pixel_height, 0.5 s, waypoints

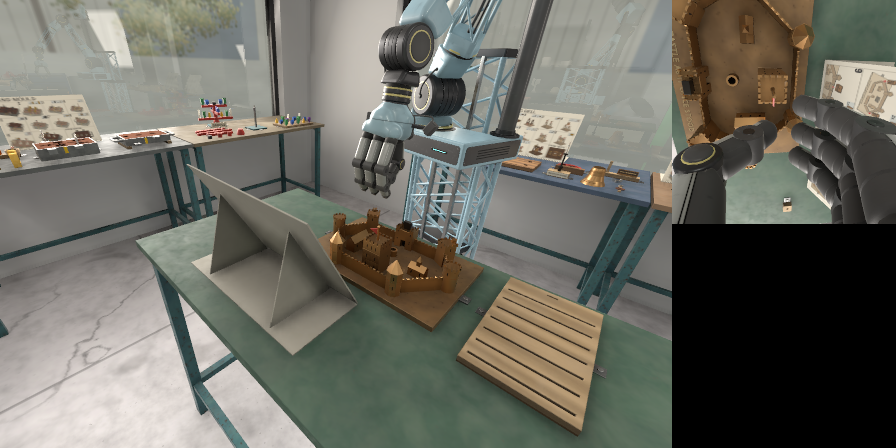R 110 242 662, -10 99 -11, -68 -14 -72, 14, tips 0 -19 175, 30 17 178, 0 18 179, -30 17 178. Base. Camera 483, 1 47 88, 100 -3 0

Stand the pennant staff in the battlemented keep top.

done
